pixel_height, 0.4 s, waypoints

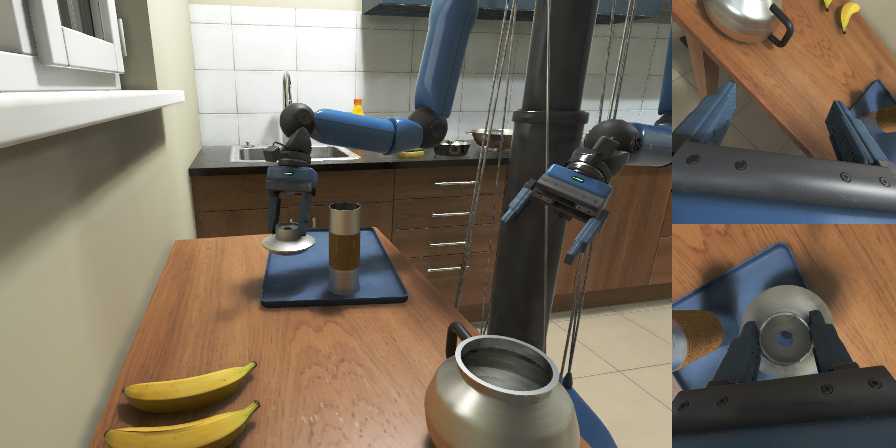R -97 270 807, -8 92 -39, -98 0 21, 51. L 311 216 610, -67 59 -45, -69 -27 67, 94. Camera 387, 0 31 95, 100 0 0

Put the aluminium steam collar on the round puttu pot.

R261234153499498500492 L538236171
